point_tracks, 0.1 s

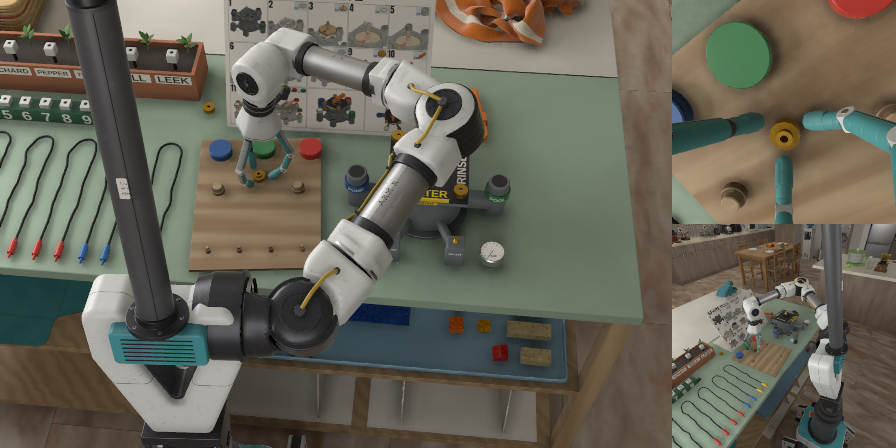R -155 -101 1770, -8 56 82, 46 75 -47, 37, tips 0 -25 199, 22 12 200, -22 13 200. Base. Camera 1411, -2 -57 -82
0: (258.0, 134.3, 1.671)
1: (251.7, 162.5, 1.783)
2: (263.6, 183.2, 1.756)
3: (0.000, -0.025, 0.199)
4: (0.022, 0.012, 0.200)
5: (-0.022, 0.013, 0.200)
base: (0.000, 0.000, 0.000)

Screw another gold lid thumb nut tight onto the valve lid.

0: (258.0, 134.6, 1.671)
1: (252.6, 164.4, 1.781)
2: (262.6, 181.7, 1.759)
3: (0.000, -0.022, 0.199)
4: (0.017, 0.010, 0.200)
5: (-0.017, 0.010, 0.199)
